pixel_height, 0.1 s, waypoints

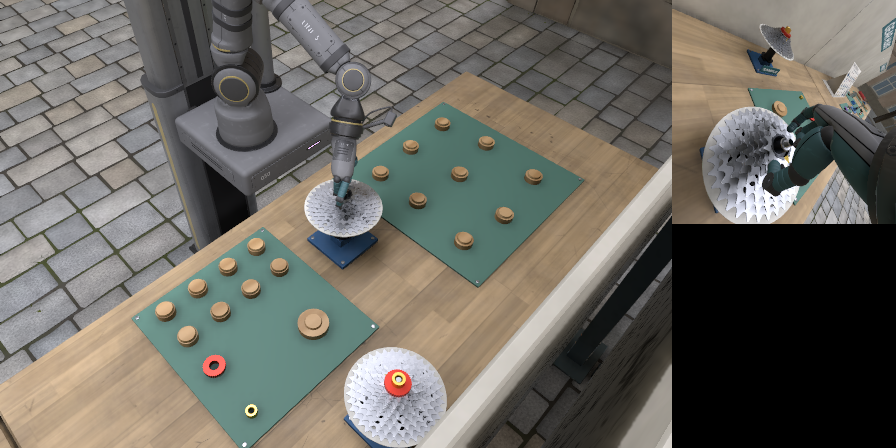R 23 749 708, 1 100 -1, -25 0 -97, 32, tips 13 10 91, 13 72 93, 5 38 56. Base. Camera 892, 1 77 64, 100 -1 0

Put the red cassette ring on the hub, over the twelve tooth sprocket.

R341190156501500500499t500500500i500499500m500500500 B501501500
